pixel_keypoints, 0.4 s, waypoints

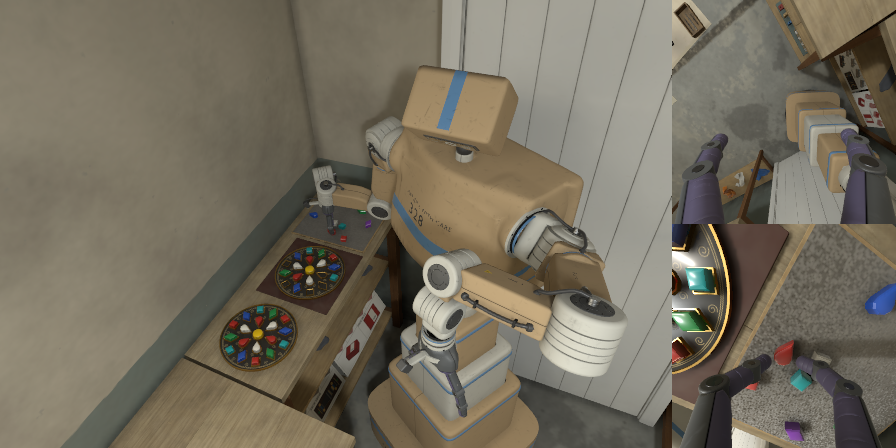R -16 11 1811, 12 74 66, -2 -66 75, 28, tips 0 -23 146, 0 22 147. L 201 314 961, 12 74 66, -52 -52 68, 126, tips 0 75 146, 0 -74 147. Base. Camera 2001, -12 -74 -66

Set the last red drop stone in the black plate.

R491471505495512507495503502t500504500i500494499 B500500500
